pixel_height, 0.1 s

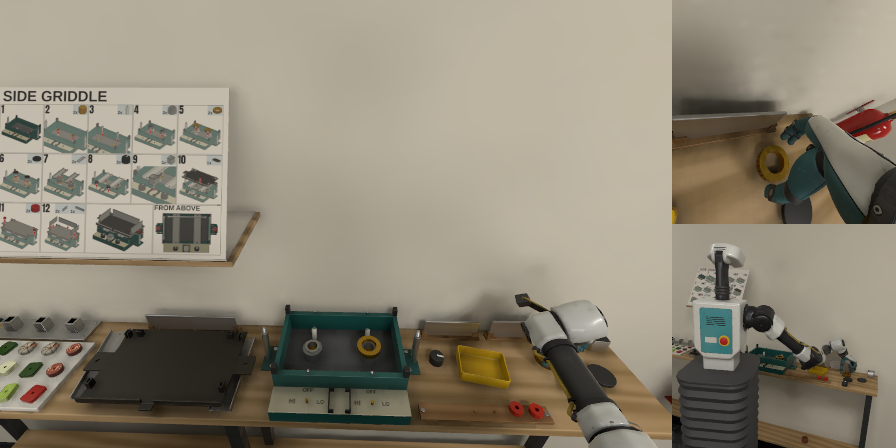R 543 646 500, 0 100 -1, 73 0 68, 71, tips 15 4 124, 24 90 125, 7 90 125, -10 40 66, -21 39 59. Base. Head -13 28. Camera 680, 0 49 87, 100 0 0

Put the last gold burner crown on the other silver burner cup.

R550352030500500500501t500500500i500500500m500500500l500500500 B500500500
